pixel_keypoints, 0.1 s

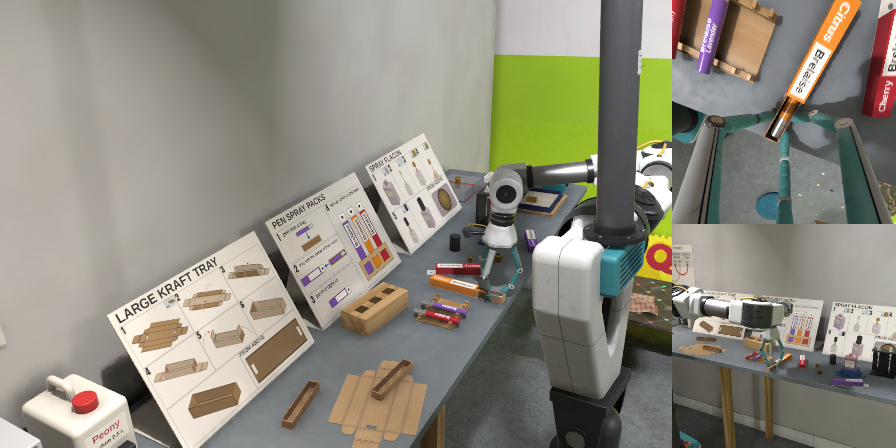R 409 180 1592, 0 91 42, 61 -33 72, 27, tips 0 -23 199, 15 10 199, -15 11 199. Base. Camera 1621, -5 -92 -39

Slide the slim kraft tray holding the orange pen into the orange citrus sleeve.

R656539504648603507653595501t500504499i498497499m501496499 B500500500
